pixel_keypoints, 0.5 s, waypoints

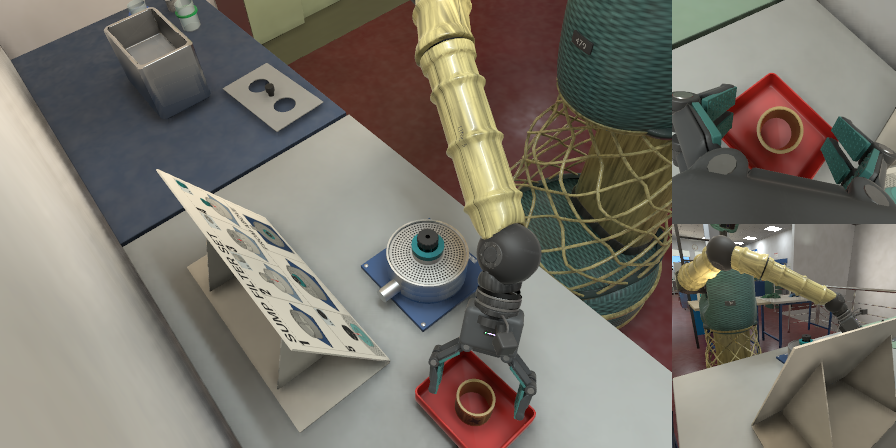R 211 263 797, -14 96 23, -93 -21 31, 112. Camera 875, -11 -61 -79

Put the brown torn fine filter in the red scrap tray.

R658625455687761455596718458
